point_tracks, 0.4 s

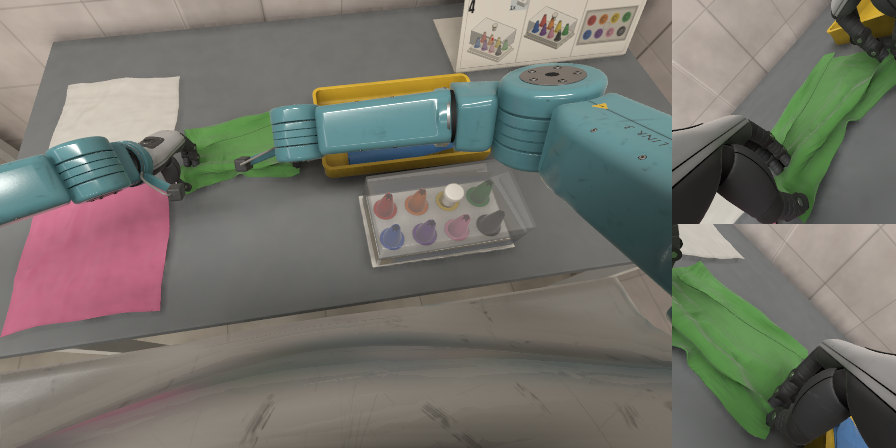R -81 -134 640, -1 39 92, -14 -91 39, 0, tips 13 32 123, 20 43 123, 7 46 123. L -281 -96 618, 0 35 94, -6 94 -35, 34, tips 15 -22 124, 21 -71 125, 4 -72 125. Base. Head -9 66. Camera 545, 0 -41 -91
0: (286.4, 112.5, 0.530)
1: (294.8, 159.5, 0.637)
2: (293.8, 151.1, 0.644)
3: (0.013, 0.032, 0.123)
4: (0.020, 0.043, 0.123)
5: (0.007, 0.046, 0.123)
10: (154.9, 135.1, 0.506)
11: (184.8, 185.6, 0.609)
12: (190.9, 160.5, 0.628)
13: (0.015, -0.022, 0.124)
14: (0.021, -0.071, 0.125)
15: (0.004, -0.072, 0.125)
base: (0.000, 0.000, 0.000)
head: (-0.150, 1.149)

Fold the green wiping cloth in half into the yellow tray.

0: (287.2, 114.3, 0.534)
1: (295.6, 160.7, 0.641)
2: (294.7, 152.4, 0.649)
3: (0.018, 0.060, 0.112)
4: (0.018, 0.026, 0.113)
5: (0.005, 0.039, 0.119)
10: (156.3, 136.1, 0.509)
11: (185.9, 186.1, 0.613)
12: (191.9, 161.2, 0.631)
head: (-0.151, 1.149)
